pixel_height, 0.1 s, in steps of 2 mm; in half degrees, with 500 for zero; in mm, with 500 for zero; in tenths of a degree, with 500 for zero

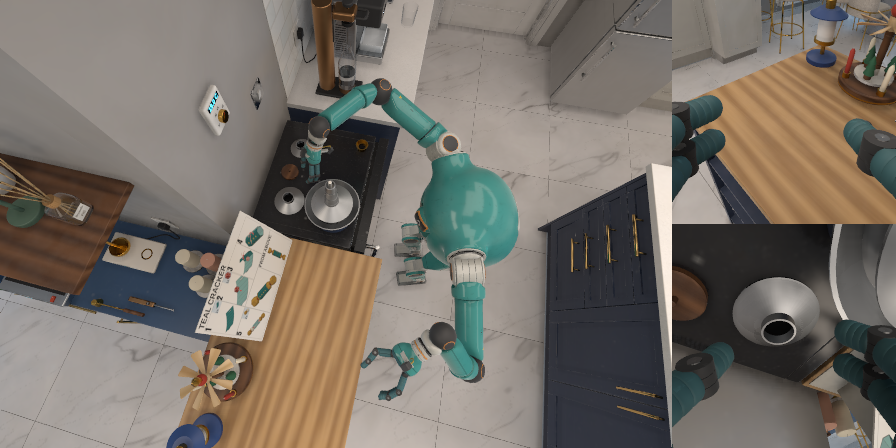R -146 1078 592, -28 94 -21, 42 -8 -90, 62, tips 0 -40 145, 12 39 147, -12 39 147. L 86 976 -140, -80 32 -51, -54 1 84, 74, tips 0 46 146, 12 -45 146, -12 -45 147. Base. Camera 2135, -3 95 33, 100 3 0

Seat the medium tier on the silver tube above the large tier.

R297177515504502496501t500500500i500500500m500500500 L373378580500500500501t500500500i500499500m500500500
